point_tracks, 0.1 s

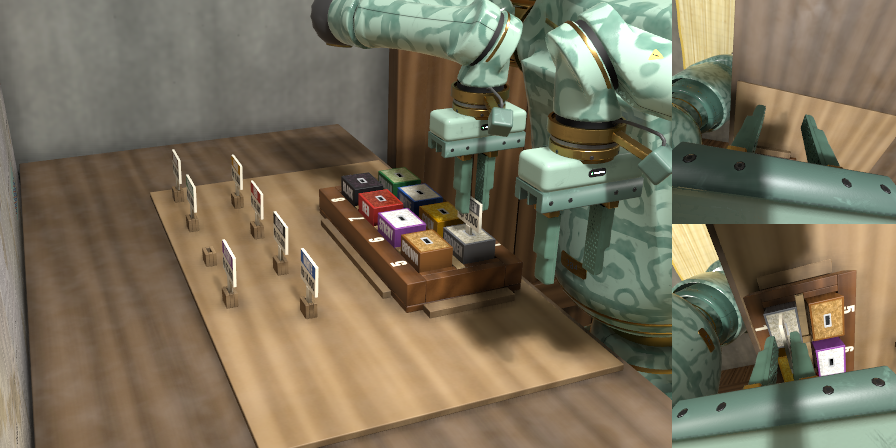R 174 -30 1050, 0 91 42, -94 15 -32, 17. L 231 41 813, 1 91 42, -94 15 -31, 45. Base. Camera 541, -1 -91 -42
0: (477.6, 109.5, 0.999)
1: (483.7, 197.9, 1.056)
2: (458.4, 202.0, 1.044)
10: (582.2, 149.4, 0.763)
11: (540.0, 269.4, 0.803)
12: (596.0, 258.4, 0.823)
base: (0.000, 0.000, 0.000)

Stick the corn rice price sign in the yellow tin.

0: (473.0, 89.8, 0.993)
1: (479.3, 179.7, 1.050)
2: (453.8, 183.7, 1.038)
10: (582.4, 149.3, 0.763)
11: (540.1, 269.4, 0.803)
12: (596.1, 258.4, 0.823)
